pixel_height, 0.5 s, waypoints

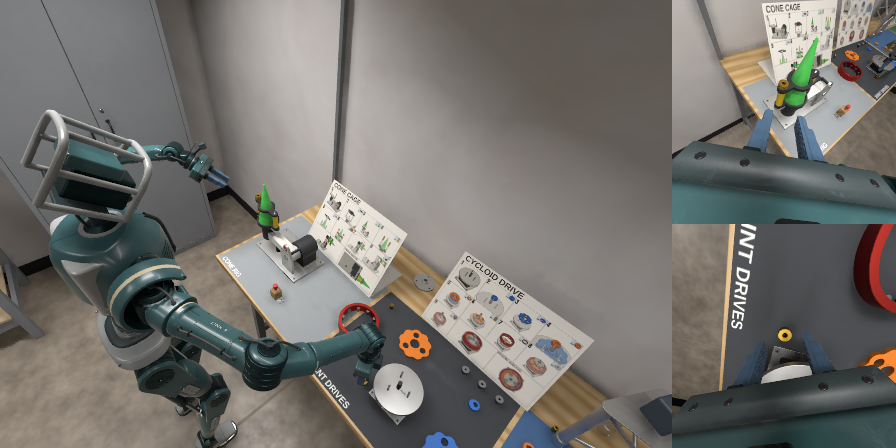R 133 1020 451, 0 100 -1, 32 1 95, 50. L -405 786 1091, 82 58 -5, -7 1 -100, 32. Base. Camera 1088, 3 67 74, 100 -5 0

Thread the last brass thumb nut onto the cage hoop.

R364377035500500501495 L223181302 B500500500
